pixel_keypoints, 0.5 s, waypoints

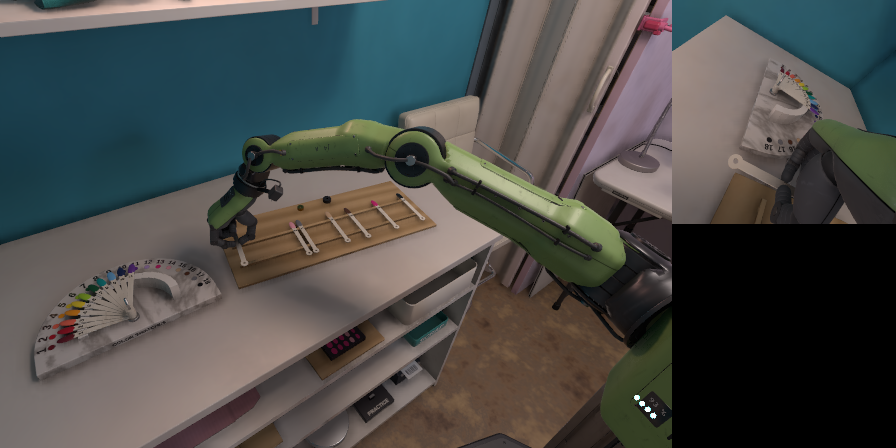R -213 46 834, 8 73 68, -95 26 -17, 0, tips 18 34 107, 19 55 108, 7 43 71, -10 40 63. Base. Camera 659, 4 -77 -64

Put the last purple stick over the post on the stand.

R378469477400530480390535481t500501499i500499500m500500500r500500500 B500500500
